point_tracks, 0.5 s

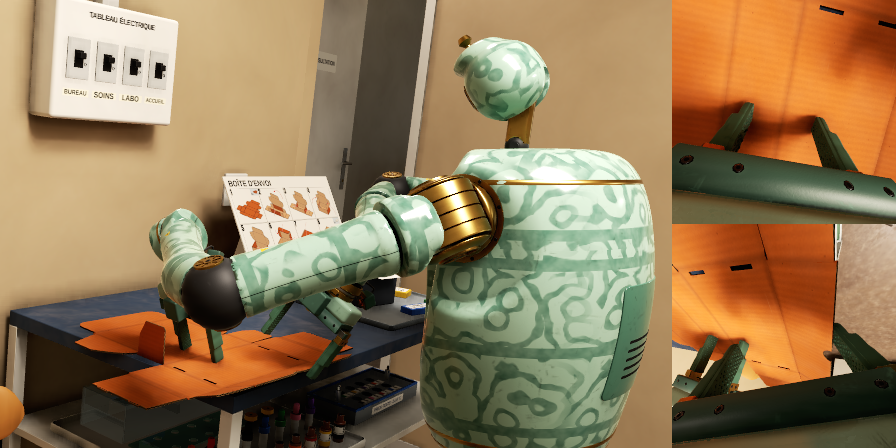R -74 207 1301, -60 80 9, 68 56 -47, 105. L -231 211 1342, 10 91 40, 78 18 -60, 70. Base. Camera 1317, 12 -98 -14
0: (333.7, 290.8, 1.291)
1: (266.3, 324.6, 1.331)
2: (315.4, 372.7, 1.272)
10: (187.3, 284.9, 1.295)
11: (217.8, 354.2, 1.315)
12: (182.2, 340.0, 1.369)
base: (0.000, 0.000, 0.000)

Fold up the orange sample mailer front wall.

0: (323.4, 266.9, 1.327)
1: (253.5, 300.1, 1.348)
2: (301.8, 344.3, 1.289)
10: (187.5, 291.1, 1.296)
11: (217.7, 360.5, 1.316)
12: (182.1, 345.9, 1.370)
